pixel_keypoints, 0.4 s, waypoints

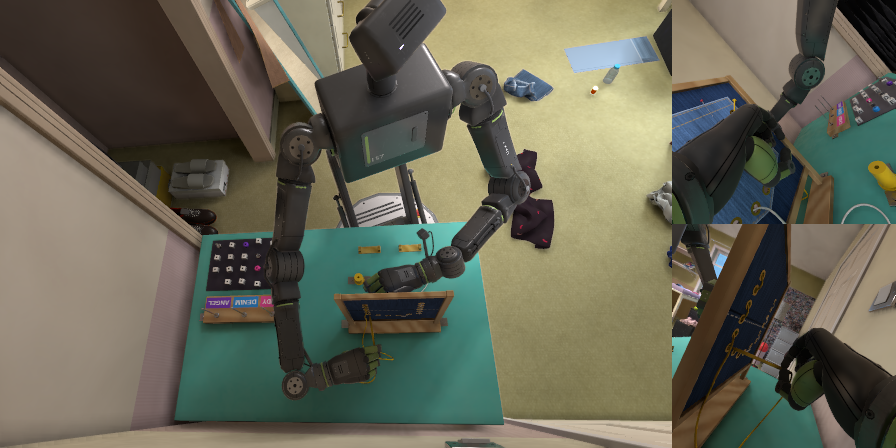R 107 320 1007, 76 -8 64, 56 -40 -73, 0, tips 17 38 106, 19 52 108, 6 45 63, -10 43 56, -22 42 51. L 96 182 1060, -56 56 61, 78 11 62, 6, tips 17 -32 106, 18 -62 108, 7 -43 74, -10 -40 66, -21 -39 59. Base. Camera 1206, -14 -40 -91

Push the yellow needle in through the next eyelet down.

R504701503t500507497i503490492m500500500r500500500l501499501 L563567500537599498532599502t500500500i500500500m500500500r500500500l500500500 B500500500
